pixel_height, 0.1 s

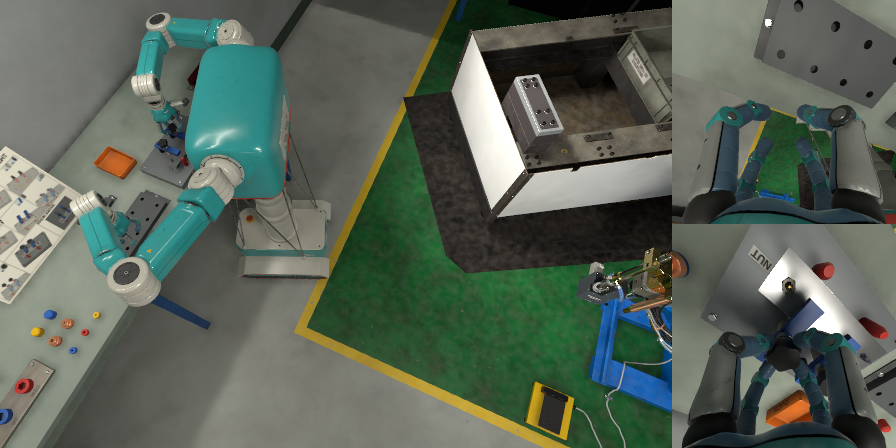R -619 1197 910, 1 100 0, -47 0 -88, 28, tips 0 -21 122, 21 0 122, 0 21 122, -20 0 122. L -671 1159 464, 0 100 1, -69 -1 72, 41, tips 0 27 123, 27 0 123, 0 -27 123, -27 0 123. Base. Camera 1298, -1 92 40, 100 1 0

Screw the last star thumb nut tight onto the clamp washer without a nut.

R172126101501558500485t500522488i469499481m500469480r530499481 L128234139500500500499t500500500i500500500m500501500r501500500 B500500500
